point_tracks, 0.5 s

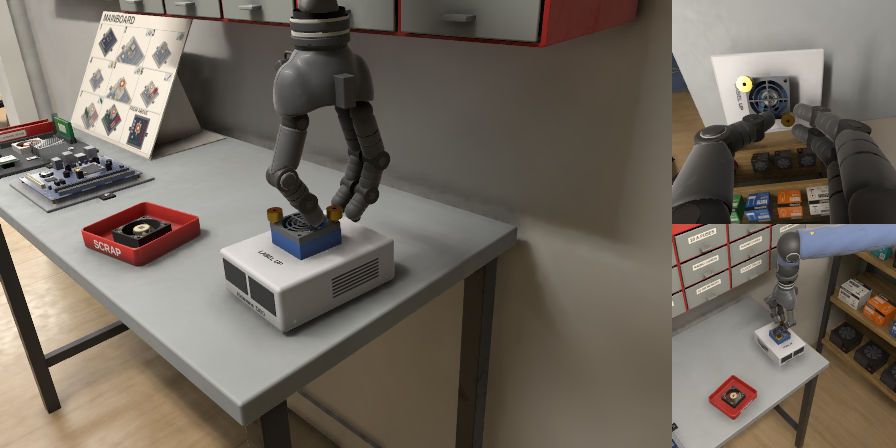R -6 -23 663, 5 90 44, 84 -27 47, 22, tips 0 -23 177, 15 22 178, -15 22 178. Base. Camera 1140, -5 -90 -43
0: (323.4, 99.6, 0.610)
1: (313.6, 207.8, 0.653)
2: (344.8, 198.3, 0.673)
3: (0.000, -0.023, 0.177)
4: (0.015, 0.022, 0.178)
5: (-0.015, 0.022, 0.178)
base: (0.000, 0.000, 0.000)

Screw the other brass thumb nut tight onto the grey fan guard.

0: (325.4, 98.1, 0.610)
1: (325.1, 209.2, 0.645)
2: (336.8, 194.1, 0.682)
5: (-0.015, 0.021, 0.178)
